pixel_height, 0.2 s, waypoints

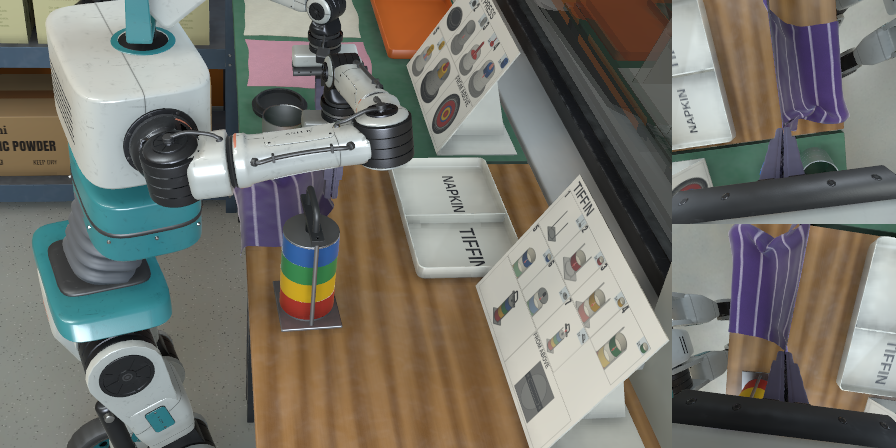R 62 1082 1521, -2 100 0, 99 2 11, 2. L 44 1068 1750, 3 100 -1, -99 3 -10, 2. Base. Camera 1222, 4 61 79, 100 -7 0

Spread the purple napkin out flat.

R343207098499500498498 L336137111502499496498
